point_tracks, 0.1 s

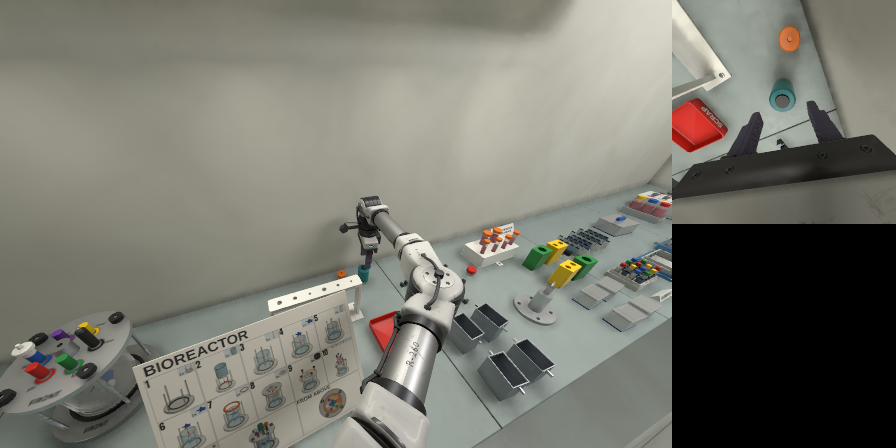R 111 131 844, 1 84 55, -12 -55 83, 62. Base. Camera 699, 0 -83 -56
0: (366.8, 231.9, 0.778)
1: (367.0, 265.5, 0.810)
2: (362.1, 250.7, 0.878)
base: (0.000, 0.000, 0.000)

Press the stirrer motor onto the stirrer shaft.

0: (366.3, 233.9, 0.782)
1: (366.6, 267.2, 0.814)
2: (361.7, 252.4, 0.882)
